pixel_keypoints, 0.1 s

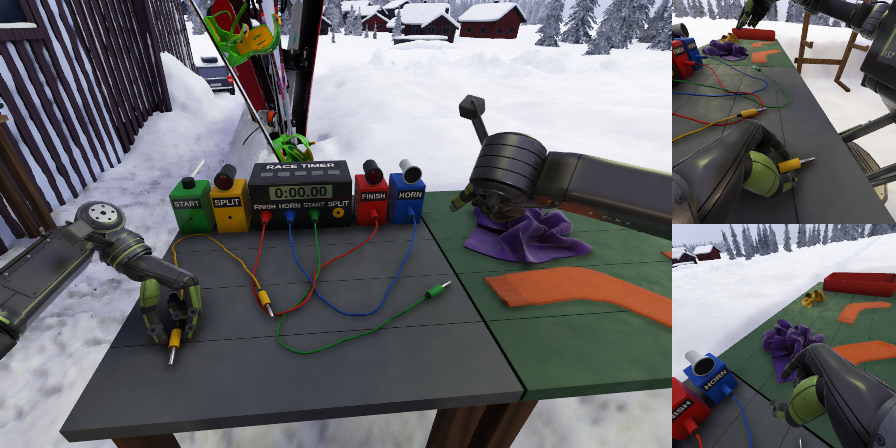R 239 -37 580, -25 31 92, 93 -19 32, 19, tips 15 23 124, 15 70 125, 7 44 74, -10 40 66, -21 39 60. L -258 178 514, 16 98 -11, -97 13 -21, 10, tips 17 -28 125, 16 -63 126, 7 -44 74, -10 -40 66, -22 -39 60. Base. Camera 1219, 0 -84 -54

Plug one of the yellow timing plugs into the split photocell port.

R680423500621471500638466500t500500500i500500500m500500499r500500500l500500500 L334558505334668507347665503t498495500i500505500m500500500r500500500l500500500 B500500500
